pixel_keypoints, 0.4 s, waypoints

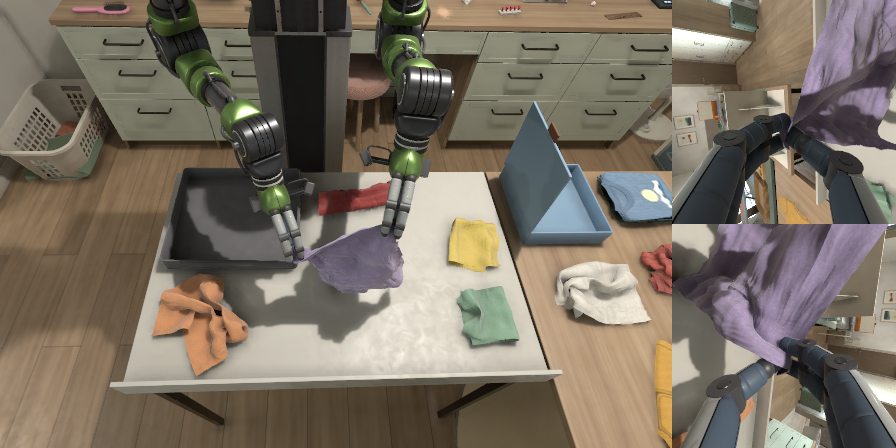R -85 59 761, 33 94 2, 24 -6 -97, 0, tips 0 -5 146, 12 4 147, -12 4 147. L 101 7 682, -21 98 -2, 10 4 99, 0, tips 0 6 146, 12 -2 148, -12 -3 147. Base. Camera 868, 3 -55 -83

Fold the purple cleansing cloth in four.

R464488561476570558477571559t500517491i500487493m500486493 L566414482549513483549512483t500483491i500514493m500514494 B500500500
